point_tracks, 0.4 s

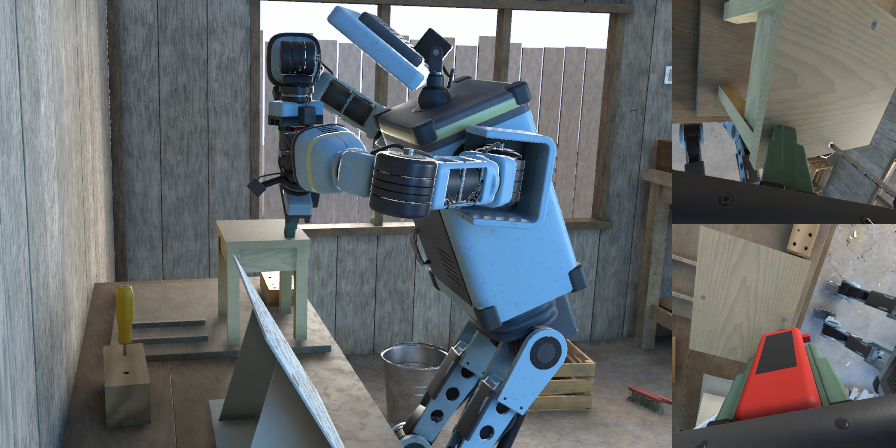R -85 -134 1714, -3 97 22, 74 -13 67, 42. L -93 15 1658, -15 73 66, -17 -68 72, 0. Base. Camera 1405, 2 -98 -21
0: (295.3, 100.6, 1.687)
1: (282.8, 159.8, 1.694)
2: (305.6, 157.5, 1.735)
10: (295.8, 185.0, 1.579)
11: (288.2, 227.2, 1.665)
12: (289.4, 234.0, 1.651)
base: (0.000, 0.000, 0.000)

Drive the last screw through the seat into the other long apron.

0: (293.7, 101.6, 1.687)
1: (283.5, 160.6, 1.698)
2: (302.3, 158.7, 1.730)
10: (294.8, 182.8, 1.577)
11: (288.0, 225.3, 1.663)
12: (289.4, 232.1, 1.649)
